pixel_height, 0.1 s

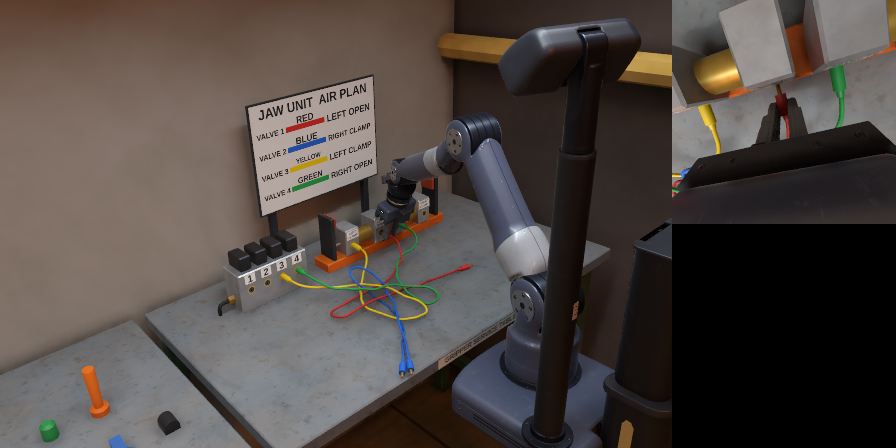R 99 801 1577, -20 95 25, 78 0 63, 14. Base. Camera 868, -3 43 90, 100 7 0

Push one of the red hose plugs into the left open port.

R387232067500500500486 B500500500
